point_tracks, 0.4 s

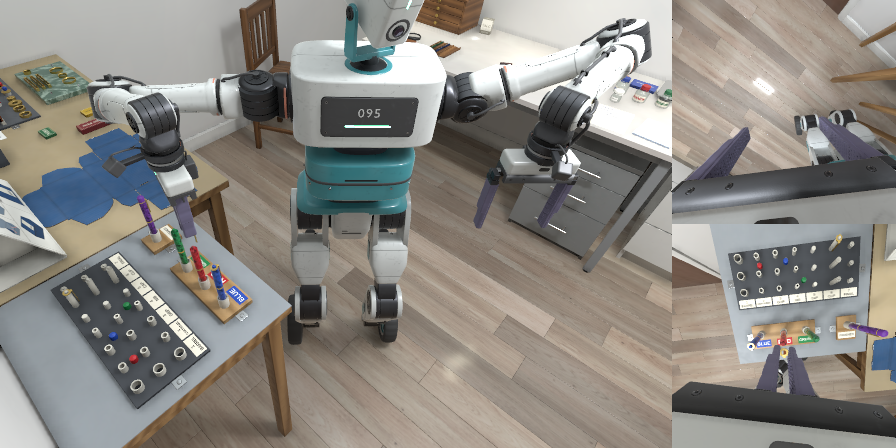R -307 7 847, -4 71 71, -54 -61 58, 15. L 367 -8 857, -4 70 71, -100 1 -6, 128. Base. Camera 831, 4 -70 -71
0: (172.2, 181.1, 0.762)
1: (189.3, 231.4, 0.837)
2: (183.8, 221.1, 0.857)
10: (531.7, 174.2, 0.772)
11: (475.6, 219.6, 0.853)
12: (544.4, 219.1, 0.862)
base: (0.000, 0.000, 0.000)

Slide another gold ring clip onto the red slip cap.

0: (177.1, 195.4, 0.787)
1: (192.2, 240.9, 0.866)
2: (189.1, 235.0, 0.878)
